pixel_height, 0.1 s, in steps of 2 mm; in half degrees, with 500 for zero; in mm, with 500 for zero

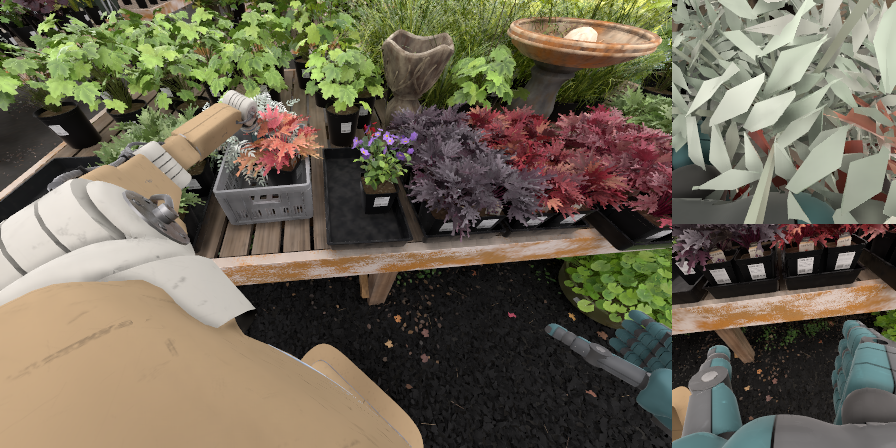R 587 547 125, -7 48 87, 99 11 2, 156, tips 0 -96 181, 43 93 184, 14 93 184, -14 93 184, -43 93 184. L -310 518 809, -12 85 51, 98 0 22, 125, tips 0 77 180, 43 -74 184, 14 -74 184, -14 -74 184, -43 -74 184. Camera 1231, 0 78 63, 100 0 0

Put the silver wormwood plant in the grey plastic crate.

R597333342500500500500 L258145367500500500501t500500500i500500500m500500500r500500500l500500500
